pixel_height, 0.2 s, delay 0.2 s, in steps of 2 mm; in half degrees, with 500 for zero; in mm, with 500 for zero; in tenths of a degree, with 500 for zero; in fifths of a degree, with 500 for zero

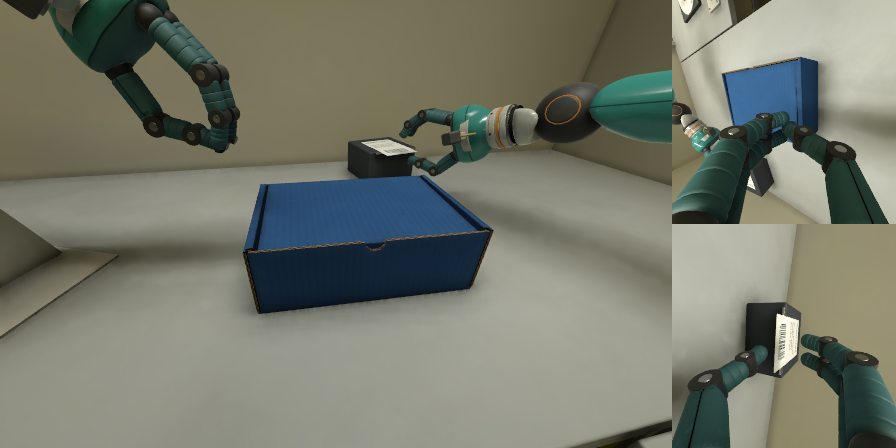R 153 134 517, -62 35 70, -23 -94 27, 36, tips 0 -27 145, 12 26 147, -12 26 146. L -118 57 264, 58 82 -1, -82 58 1, 0, tips 0 6 144, 12 -2 146, -12 -3 146. Base. Head -11 31. Camera 1048, 0 52 85, 100 0 0

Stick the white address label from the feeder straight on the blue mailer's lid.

R403150450501500501501t500500500i500500500m500500500 L216133496t500500500i500500500m500500500 B500500500 E501500
